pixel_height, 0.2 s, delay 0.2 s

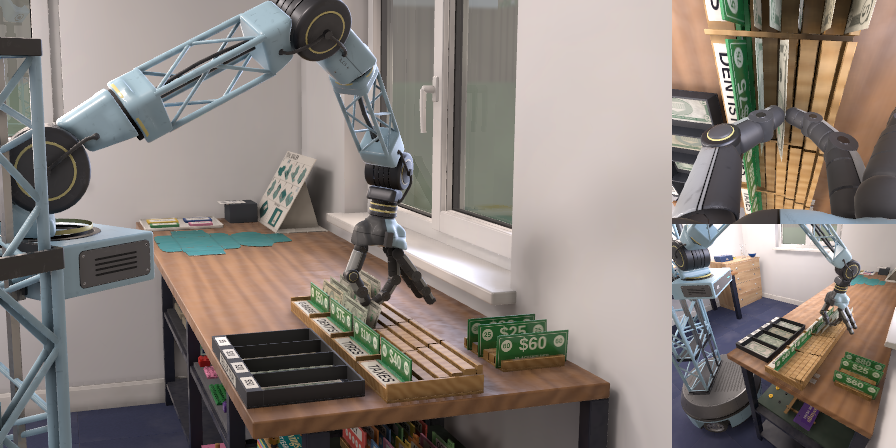R 73 456 1907, -14 99 -3, 95 14 29, 0, tips 0 -11 175, 30 124 157, 0 11 178, -30 125 157. Base. Camera 539, 0 15 99, 100 0 0

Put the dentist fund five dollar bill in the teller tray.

R371263155504500489500t500501499i500500501m500497499 B500500500
